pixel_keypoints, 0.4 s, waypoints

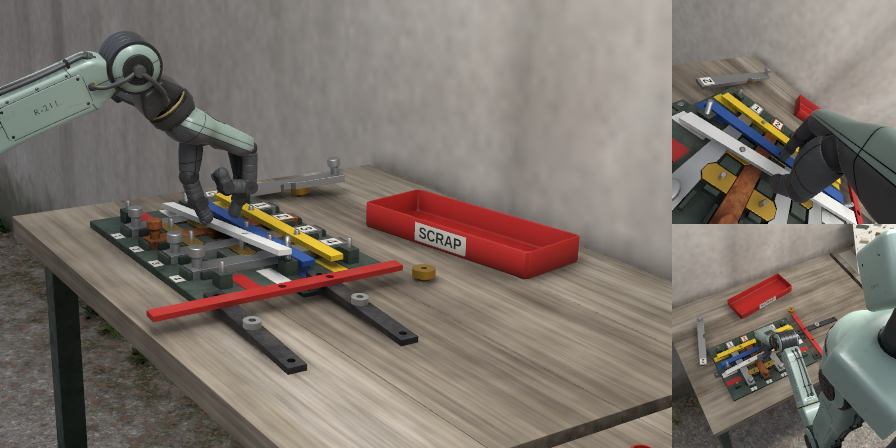R -166 -21 1571, 3 95 32, 84 -20 50, 13, tips 19 34 149, 21 79 150, 8 52 89, -13 48 79. Base. Camera 501, 1 -95 -30

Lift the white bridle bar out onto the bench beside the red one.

R380374504378497505393492502t500505500i500495500m500500499r500500500 B500500500
